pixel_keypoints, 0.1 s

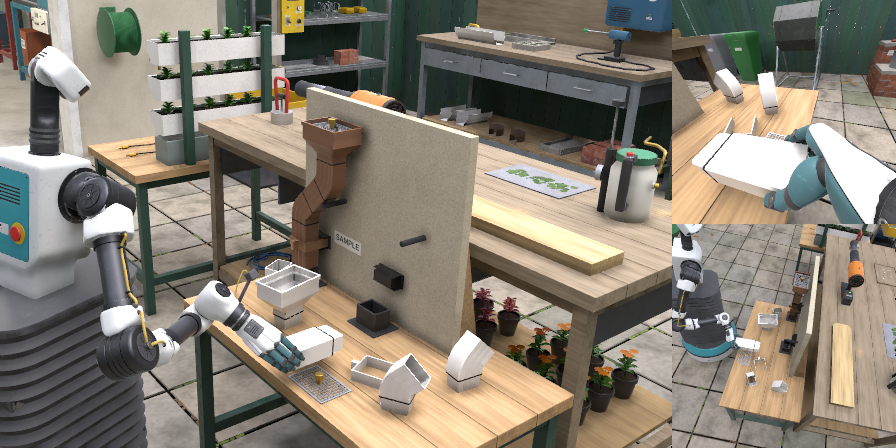R -120 310 1854, 47 57 67, 64 30 -71, 72, tips 14 7 126, 21 93 126, 4 94 126, -13 95 121, -28 94 107. Base. Camera 1059, 2 -93 -37

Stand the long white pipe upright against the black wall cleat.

R424645498442671495460690501t503521499i500486501m500496500r500499500l500500500 B500500500
